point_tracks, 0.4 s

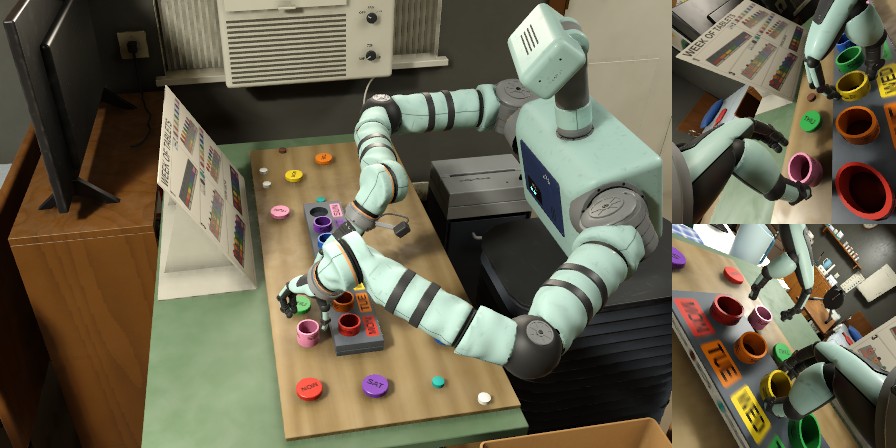R 4 101 1283, 1 82 58, -91 24 -33, 31, tips 13 18 104, 18 62 105, 3 61 105. L -49 162 1174, 1 82 58, 82 33 -48, 55, tips 13 -5 105, 18 -73 106, 4 -73 105. Base. Camera 871, -1 -82 -57
0: (337.1, 224.8, 1.214)
1: (349.6, 272.8, 1.291)
2: (325.0, 280.1, 1.274)
3: (0.013, 0.018, 0.104)
4: (0.018, 0.062, 0.105)
5: (0.003, 0.061, 0.105)
10: (304.3, 262.1, 1.105)
11: (323.9, 324.9, 1.157)
12: (289.6, 307.9, 1.192)
13: (0.013, -0.005, 0.105)
14: (0.018, -0.073, 0.106)
15: (0.004, -0.073, 0.105)
base: (0.000, 0.000, 0.000)

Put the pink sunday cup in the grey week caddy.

0: (337.0, 225.3, 1.214)
1: (346.1, 274.2, 1.290)
2: (328.5, 279.5, 1.277)
3: (0.013, 0.028, 0.102)
4: (0.017, 0.055, 0.104)
5: (0.003, 0.059, 0.104)
10: (304.8, 266.6, 1.111)
11: (322.6, 328.1, 1.164)
12: (291.7, 312.6, 1.196)
13: (0.013, -0.011, 0.105)
14: (0.018, -0.068, 0.106)
15: (0.004, -0.067, 0.105)
